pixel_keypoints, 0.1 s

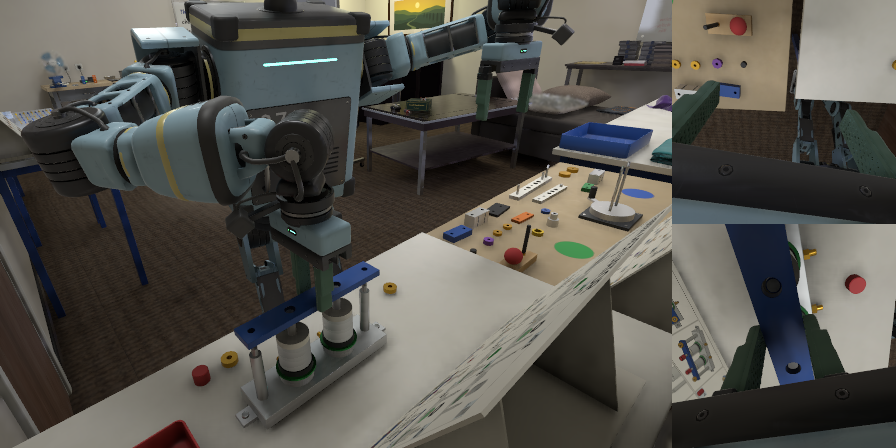R -31 96 527, 4 89 45, -65 -32 69, 35. L 331 -227 759, 4 89 45, -86 26 -44, 110. Base. Camera 462, -4 -89 -45

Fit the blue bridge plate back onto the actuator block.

R470489504482611527473601481 L675229500 B500500500
